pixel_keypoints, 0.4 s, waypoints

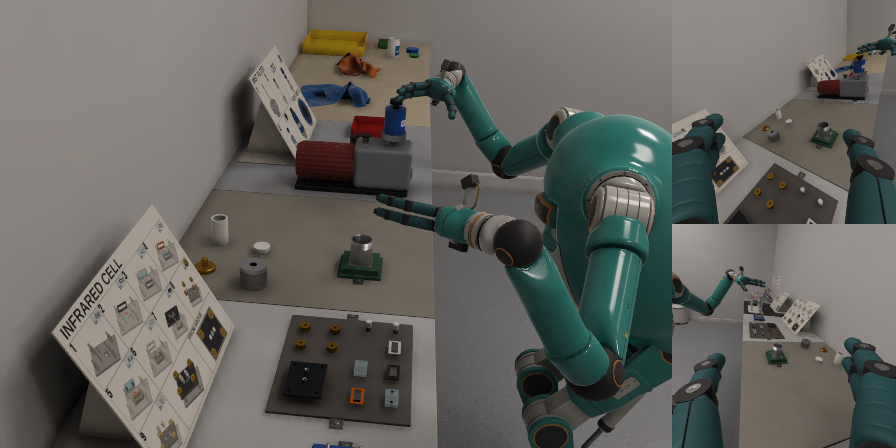R 232 -309 1930, -42 49 -77, -89 -40 23, 126, tips 0 -75 146, 12 74 147, -12 74 147. L 139 -26 1298, -57 -24 79, 80 5 60, 126, tips 0 75 145, 12 -74 147, -12 -74 147. Base. Camera 869, 3 -89 -45

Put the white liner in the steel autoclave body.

R602297500 L626502499608481499546473499 B504526504
